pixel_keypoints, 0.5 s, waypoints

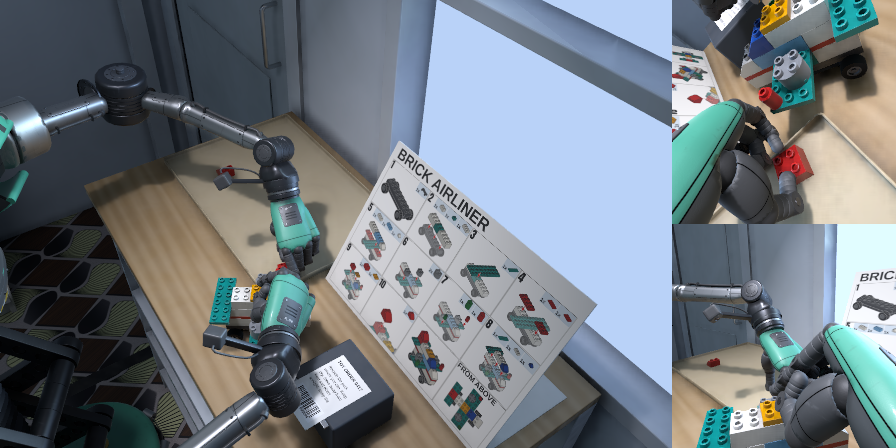R -118 97 1001, -41 -11 91, 50 -86 12, 0, tips 21 44 80, 17 48 124, 6 44 75, -10 40 66, -22 39 60. L -89 82 1166, -2 73 69, -37 -64 67, 11, tips 17 -29 107, 18 -65 107, 6 -43 74, -10 -40 66, -21 -39 60. Base. Camera 1717, 0 -72 -69

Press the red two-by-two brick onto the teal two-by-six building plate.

R451613500t500501500i500500500m500500500r500500500l500500500 L449498504450560502454574506t500496500i500504501m500500500r500500499l500500500 B500500500
